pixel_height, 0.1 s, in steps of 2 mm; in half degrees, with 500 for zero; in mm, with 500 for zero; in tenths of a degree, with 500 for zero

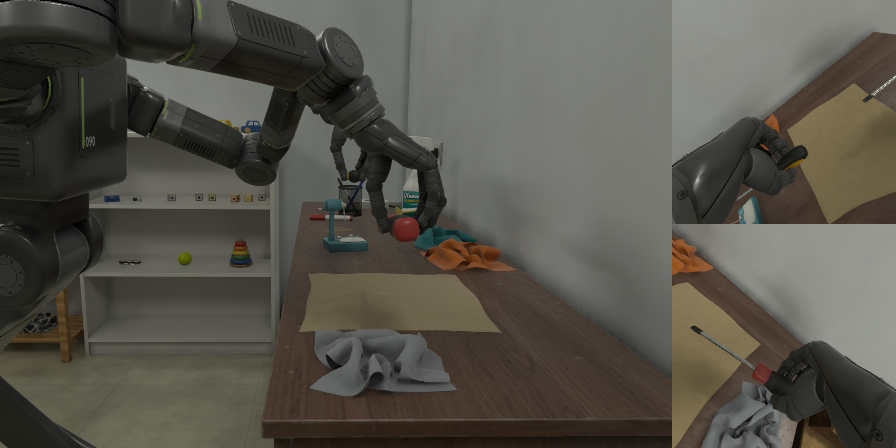R 88 129 705, 0 100 0, 99 0 11, 26, tips 15 25 125, 22 66 125, 4 66 125, -12 65 121, -28 63 109. L 37 95 1027, 0 100 0, -100 0 -2, 17, tips 14 -29 124, 20 -61 126, 4 -59 125, -13 -56 121, -27 -56 109. Base. Camera 1108, 0 18 98, 100 -1 0

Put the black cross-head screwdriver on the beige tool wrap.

R398236476500502499485t501528491i498484495m500490497r500496499l500500500 L354173506500500500485t502478493i500515495m501504498r500502499l500499500
